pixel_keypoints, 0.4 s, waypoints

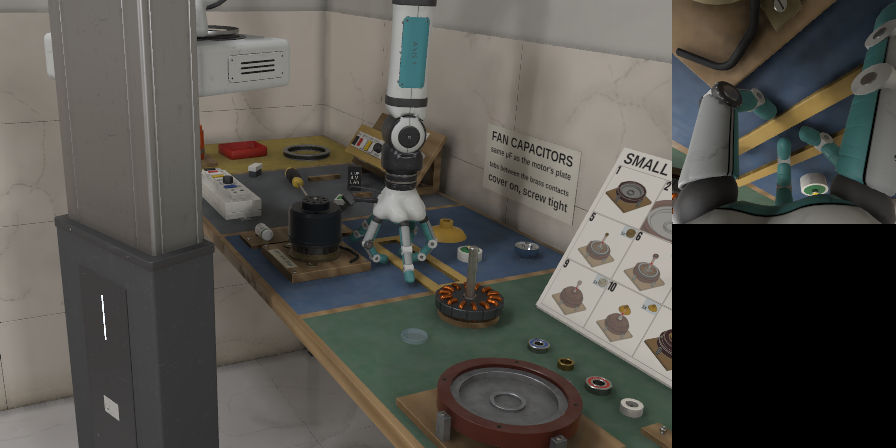R 117 71 1472, -2 95 32, 91 -12 41, 38, tips 0 -27 133, 113 -37 129, 16 22 132, -16 22 132, -110 -35 132. Base. Camera 544, 2 -95 -32

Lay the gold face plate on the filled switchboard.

R561468501547559502571553500t500502499i499500500m499499500r501499500l496499496 B500500500
